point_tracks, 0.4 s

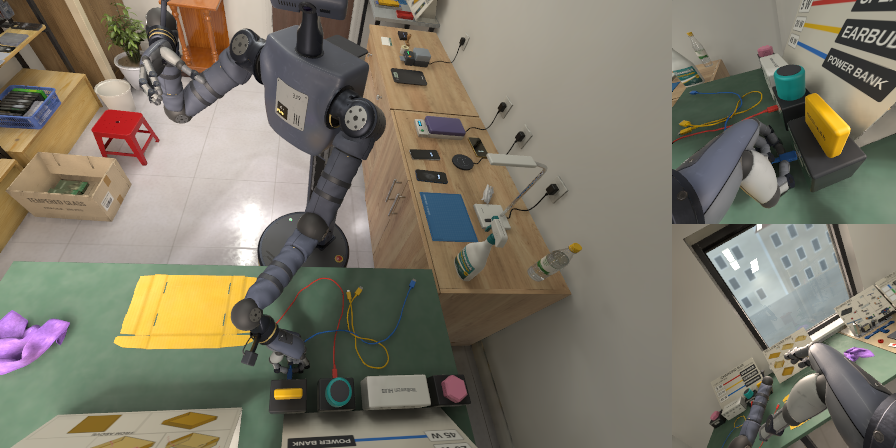R -367 -327 708, 69 72 3, -54 55 -64, 96, tips 15 -12 123, 21 106 124, 4 106 125, -13 107 122, -28 104 102. L -122 395 797, -9 88 46, -99 -3 -14, 0, tips 18 -36 106, 19 -58 108, 7 -44 69, -10 -40 61, -21 -39 56. Base. Camera 917, 13 -57 -81
0: (143.3, 46.8, 0.704)
1: (199.8, 78.8, 0.745)
2: (156.8, 91.1, 0.671)
3: (0.015, -0.012, 0.123)
4: (0.021, 0.106, 0.124)
5: (0.004, 0.106, 0.125)
6: (-0.013, 0.107, 0.122)
7: (-0.028, 0.104, 0.102)
10: (290.1, 339.9, 0.742)
11: (285.1, 371.7, 0.796)
12: (292.9, 371.5, 0.799)
13: (0.018, -0.036, 0.106)
14: (0.019, -0.058, 0.108)
15: (0.007, -0.044, 0.069)
16: (-0.010, -0.040, 0.061)
17: (-0.021, -0.039, 0.056)
base: (0.000, 0.000, 0.000)

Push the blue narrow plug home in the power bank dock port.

0: (143.3, 46.8, 0.704)
1: (199.8, 78.8, 0.745)
2: (156.8, 91.2, 0.671)
10: (289.6, 341.3, 0.739)
11: (284.7, 373.2, 0.793)
12: (292.5, 372.9, 0.796)
13: (0.020, -0.053, 0.095)
14: (0.022, -0.040, 0.095)
15: (0.007, -0.044, 0.064)
16: (-0.010, -0.041, 0.058)
17: (-0.021, -0.040, 0.052)
